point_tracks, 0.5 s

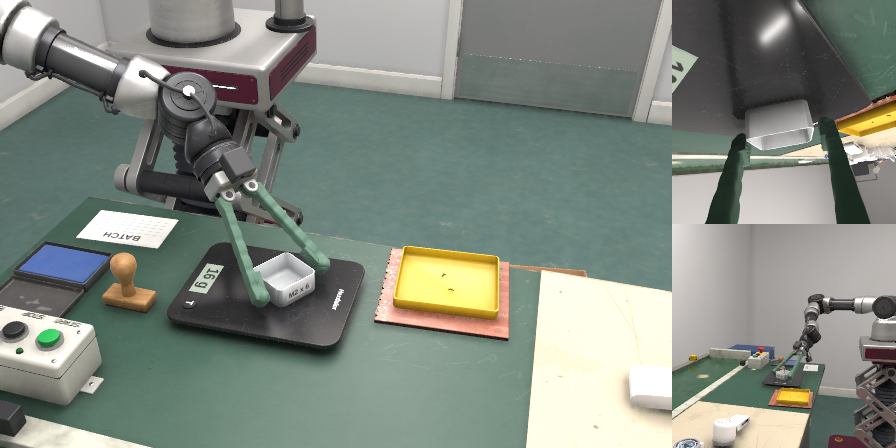R -57 68 887, 53 84 -15, 74 -36 57, 81. Camera 588, 0 -84 -55
0: (240.5, 197.6, 0.905)
1: (256.9, 295.1, 0.859)
2: (319.9, 261.9, 0.916)

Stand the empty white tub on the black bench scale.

0: (222.6, 143.5, 0.887)
1: (233.7, 242.2, 0.837)
2: (307.8, 207.8, 0.902)
